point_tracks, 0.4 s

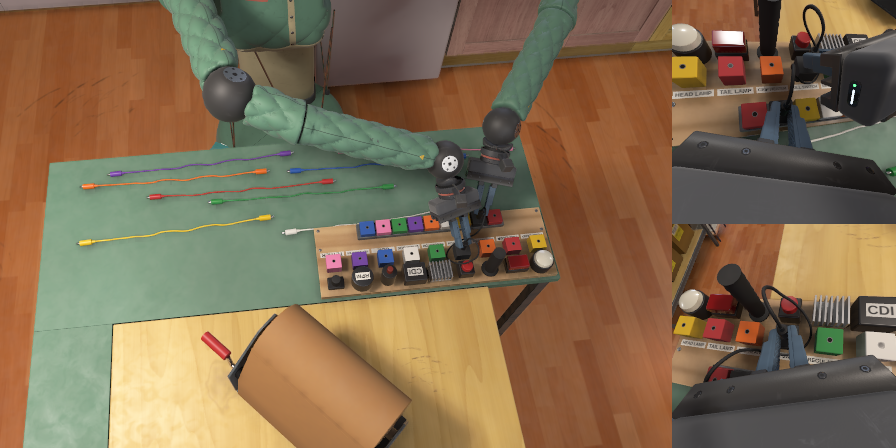R 304 40 1529, 27 90 34, -91 36 -21, 13. L 358 -36 1570, -16 94 30, -98 -19 6, 13. Base. Camera 1451, 2 -44 -90
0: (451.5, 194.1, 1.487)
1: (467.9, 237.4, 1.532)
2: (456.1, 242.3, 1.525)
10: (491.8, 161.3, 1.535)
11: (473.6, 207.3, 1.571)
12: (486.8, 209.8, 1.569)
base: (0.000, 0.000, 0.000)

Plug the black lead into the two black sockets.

0: (451.5, 197.0, 1.495)
1: (465.2, 240.7, 1.540)
2: (458.0, 243.7, 1.536)
10: (491.7, 164.0, 1.540)
11: (476.1, 210.1, 1.577)
12: (484.2, 211.6, 1.576)
